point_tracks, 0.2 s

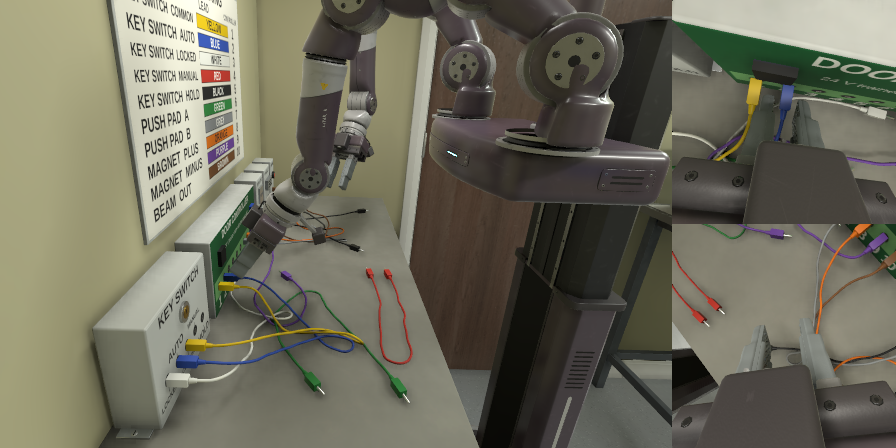R 0 -102 952, -30 93 -19, -87 -19 46, 31. L -179 79 726, -60 75 28, -1 -36 93, 21. Base. Camera 419, 4 -93 -36
0: (349.3, 138.5, 0.975)
1: (343.9, 183.2, 0.940)
2: (326.1, 180.4, 0.963)
10: (275.7, 216.7, 0.693)
11: (242.5, 259.9, 0.745)
12: (237.8, 269.7, 0.707)
base: (0.000, 0.000, 0.000)

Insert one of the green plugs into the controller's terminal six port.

0: (346.3, 136.4, 1.014)
1: (341.1, 179.2, 0.979)
2: (324.0, 176.5, 1.002)
10: (295.0, 200.5, 0.681)
11: (258.2, 247.1, 0.727)
12: (256.8, 257.0, 0.686)
